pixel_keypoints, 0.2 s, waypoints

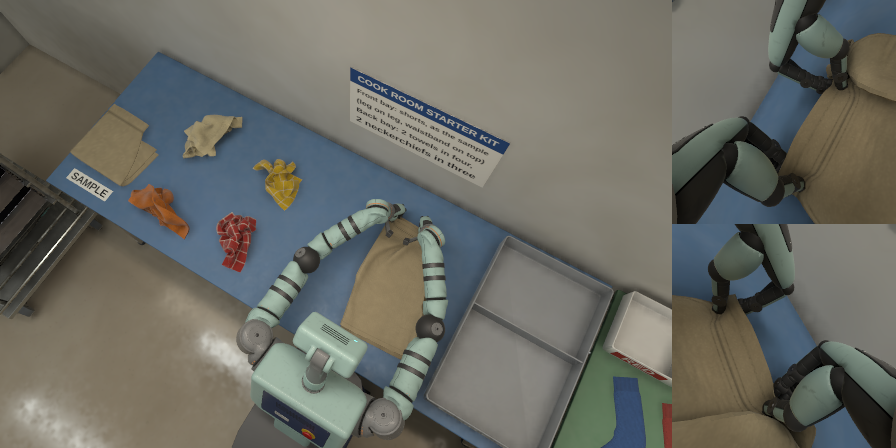R 316 26 1785, 2 38 93, 14 -92 37, 1, tips 13 24 104, 18 38 104, 4 38 105. L 223 -21 1804, 0 36 93, -81 55 -22, 0, tips 13 -24 104, 17 -37 103, 4 -35 103. Base. Camera 1707, -2 -34 -94

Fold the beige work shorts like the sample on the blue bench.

R589491502584512503584508501t504534484i497479487m501488493 L561471502556492502560488502t504466484i497520486m501509494 B500499500
